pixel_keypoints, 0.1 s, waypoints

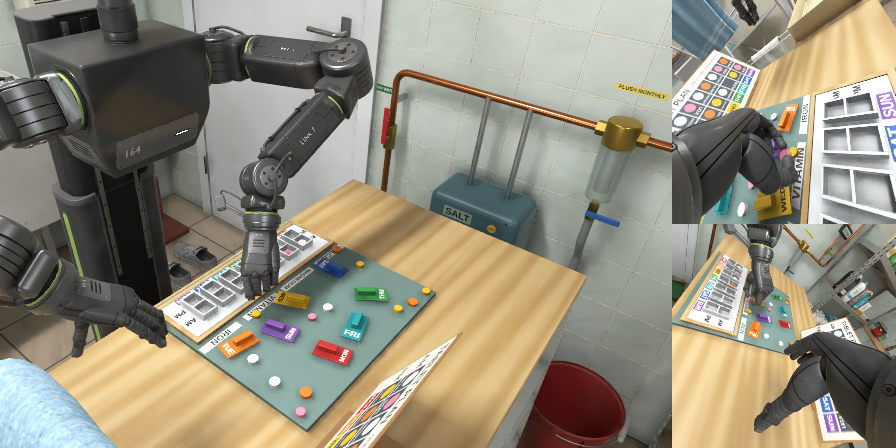R -282 151 706, -5 82 57, 92 -18 35, 81, tips 13 -10 103, 18 89 104, 3 90 105, -11 90 102, -24 88 86. L -145 122 959, -5 82 56, -1 -57 82, 4, tips 14 -26 91, 15 -49 92, 6 -37 57, -8 -35 51, -18 -33 46. Base. Camera 699, 5 -82 -57

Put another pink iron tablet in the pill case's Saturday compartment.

R265565500t500500500r500500500 L387515511392591508391602513t500497499i500503499m500500500r500501501l500500500 B500500500
